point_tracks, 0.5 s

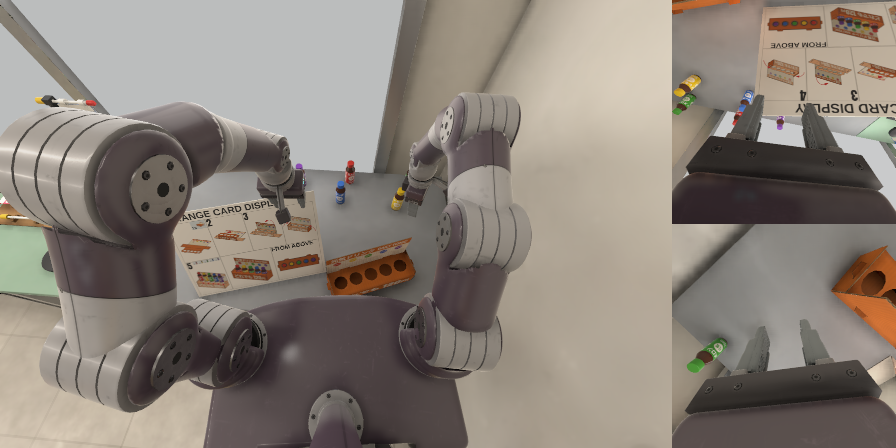R 254 -56 848, 13 54 83, -45 78 -43, 44. L -117 -57 666, 1 30 95, -100 -1 1, 54. Base. Camera 864, 0 -50 -87
0: (419.0, 180.5, 0.748)
1: (417.0, 198.2, 0.862)
2: (410.6, 213.2, 0.834)
10: (278.7, 178.4, 0.552)
11: (274.2, 200.2, 0.667)
12: (303.4, 200.4, 0.666)
base: (0.000, 0.000, 0.000)

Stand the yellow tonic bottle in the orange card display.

0: (404.6, 159.0, 0.797)
1: (403.2, 176.3, 0.916)
2: (399.9, 193.0, 0.881)
10: (278.6, 178.0, 0.553)
11: (274.1, 199.9, 0.668)
12: (303.3, 200.0, 0.667)
